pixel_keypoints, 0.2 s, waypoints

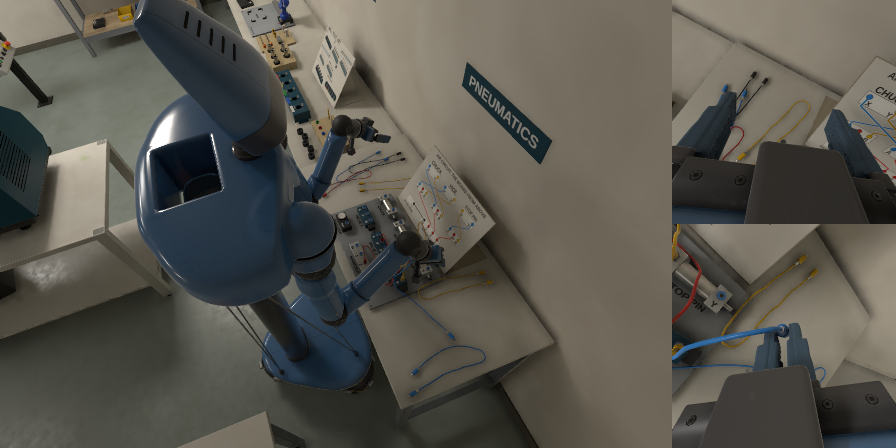R 350 131 1236, 61 33 72, 79 -13 -61, 12. L 167 -361 1448, 65 -8 76, 64 59 -49, 94. Base. Camera 2134, -10 -57 -82

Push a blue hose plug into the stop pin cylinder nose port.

R585543515595551517601554523 B500500500
